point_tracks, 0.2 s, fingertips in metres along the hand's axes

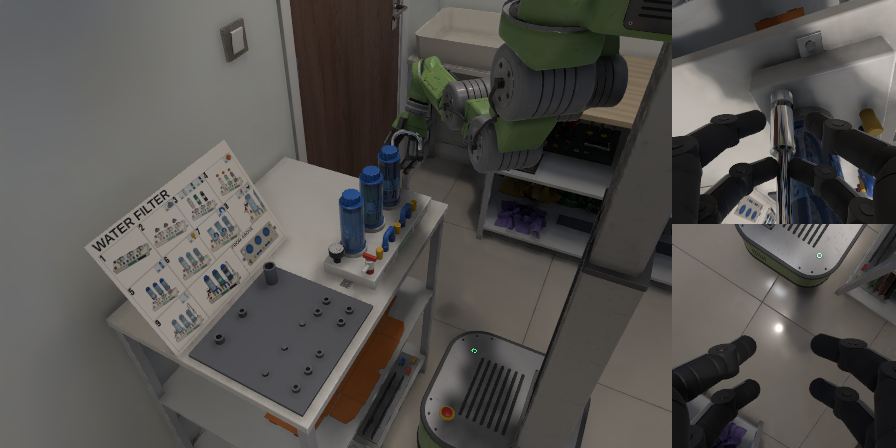R 547 -184 1551, 8 89 44, -100 9 -2, 38, tips 18 -27 147, 18 27 146, -18 27 147, -18 -27 147. L 167 -157 1387, -27 90 34, 66 43 -61, 26, tips 18 21 147, 18 -21 146, -18 -10 143, -18 10 143. Base. Camera 912, -5 -75 -66
0: (517.4, 124.0, 1.498)
1: (523.5, 161.7, 1.552)
2: (504.9, 163.4, 1.551)
3 thumb: (0.018, -0.027, 0.147)
4 index: (0.018, 0.027, 0.146)
5 middle: (-0.018, 0.027, 0.147)
6 ring: (-0.018, -0.027, 0.147)
10: (410.4, 123.0, 1.347)
11: (402.3, 168.6, 1.373)
12: (390.0, 162.5, 1.401)
13 thumb: (0.018, 0.021, 0.147)
14 index: (0.018, -0.021, 0.146)
15 middle: (-0.018, -0.010, 0.143)
16 ring: (-0.018, 0.010, 0.143)
base: (0.000, 0.000, 0.000)

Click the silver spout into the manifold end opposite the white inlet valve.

0: (517.4, 124.1, 1.499)
1: (523.6, 161.8, 1.552)
2: (504.8, 163.5, 1.551)
4 index: (0.018, 0.027, 0.147)
10: (410.4, 124.7, 1.350)
11: (402.5, 170.1, 1.376)
12: (390.1, 164.0, 1.405)
15 middle: (-0.018, 0.006, 0.135)
16 ring: (-0.018, -0.006, 0.135)
